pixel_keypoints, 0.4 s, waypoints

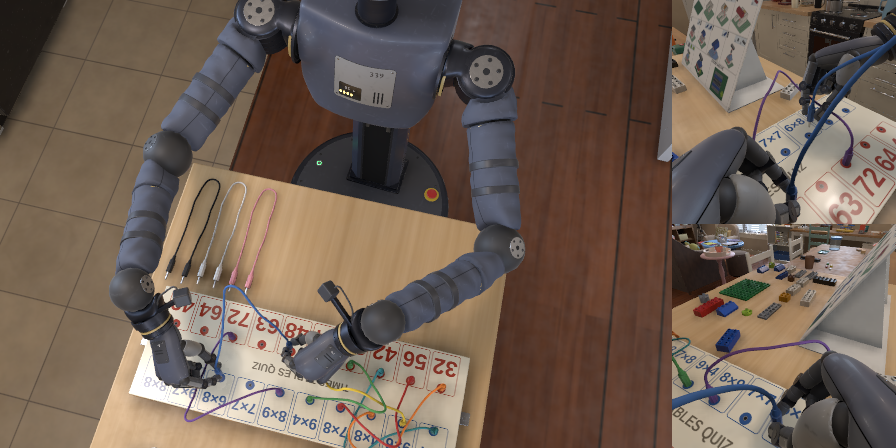R -221 269 1180, 59 33 74, -5 92 -38, 0, tips 14 37 124, 16 58 125, 7 45 63, -10 43 56, -22 42 51. L -83 228 1196, -45 -1 89, 59 -75 30, 1, tips 13 -35 125, 16 -57 126, 6 -44 66, -10 -42 58, -21 -41 53. Base. Camera 1291, -1 -37 -93

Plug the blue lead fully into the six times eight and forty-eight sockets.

R326705516378715515375731515t501505499i500496499m500500501r500500501l501499501 L482704514457680512452690513t502492498i501507498m500500500r500500500l501500500 B500500500
